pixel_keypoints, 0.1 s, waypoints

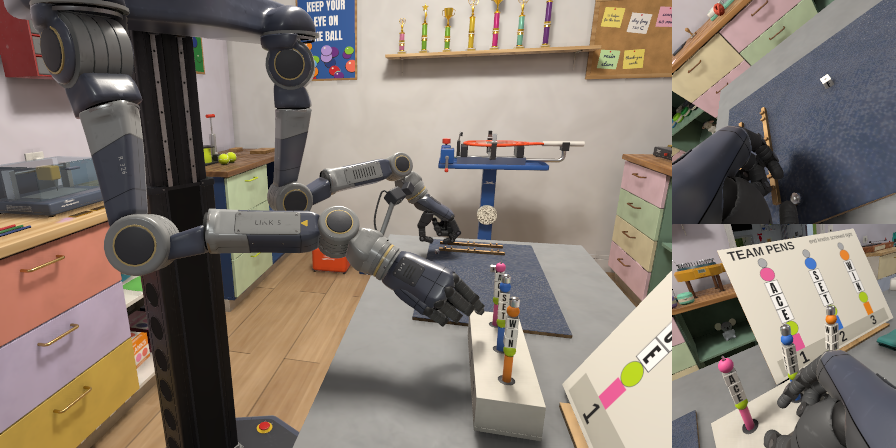R 208 128 684, 73 56 40, 42 10 -90, 13, tips 15 27 124, 15 67 126, 7 44 74, -10 40 66, -21 39 59. L 274 55 1161, 2 96 27, -99 -1 14, 13, tips 17 -27 107, 17 -67 108, 6 -44 74, -10 -40 66, -21 -39 59. Base. Camera 412, -2 -96 -28

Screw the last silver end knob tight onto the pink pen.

R581561500t500500500i500500500m500500500r500499499l500500500 L602467503592531503607531502t500500500i501501500m500500500r500500499l500500500 B500500500
